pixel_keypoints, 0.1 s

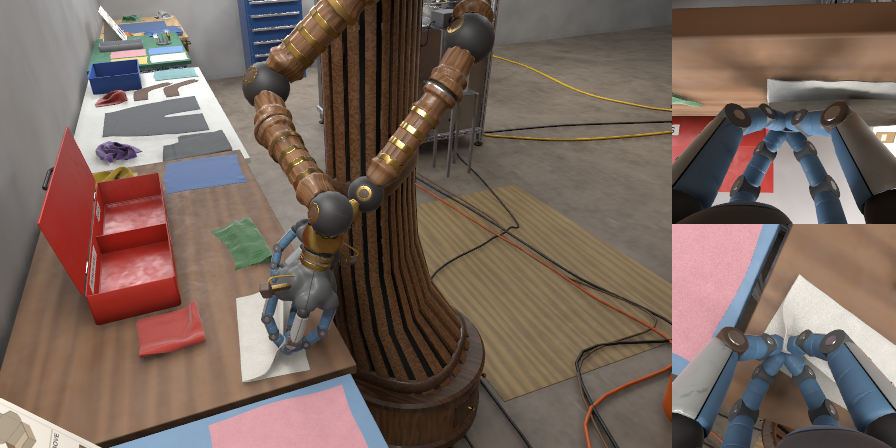R -94 236 980, -30 90 31, -5 -34 94, 4, tips 0 -12 176, 11 3 174, -1 11 175, -10 -1 173. L -131 129 1162, -71 70 13, 67 72 -19, 3, tips 0 12 175, 10 2 174, -2 -10 174, -12 1 175. Base. Camera 1599, -3 -86 -51

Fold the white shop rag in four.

R473605508455686509455679503t500507496i488497493m500487492r510500494 L480529501448587506444581505t500493496i490498493m502511493r513499492 B500500500
